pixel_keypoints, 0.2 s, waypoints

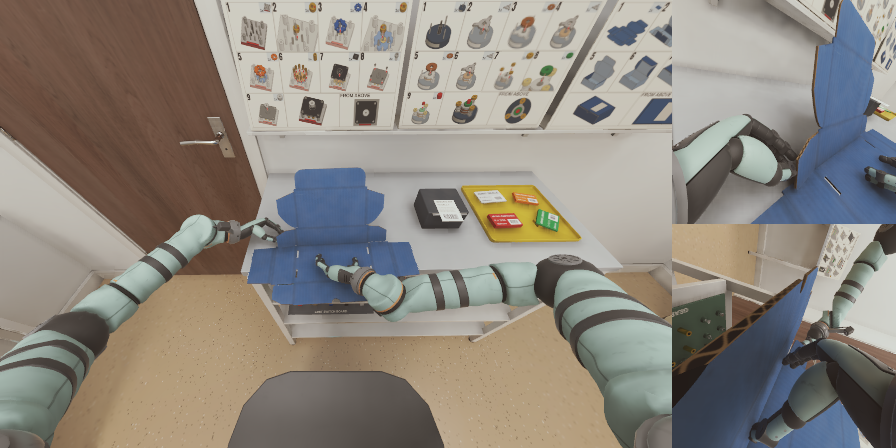R 5 100 621, -4 -34 94, -100 -3 -6, 81, tips 12 -7 102, 17 83 106, 3 90 105. L -162 41 658, 84 52 14, -29 66 -70, 2, tips 12 -32 104, 18 -47 105, 3 -47 105. Base. Head 0 45. Camera 549, 0 -65 -76

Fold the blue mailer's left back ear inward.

R503591510517554507486553510t505502501i505491502m500500500 L404498468441532474445521485t500501500i500500500m499500500 B500500500
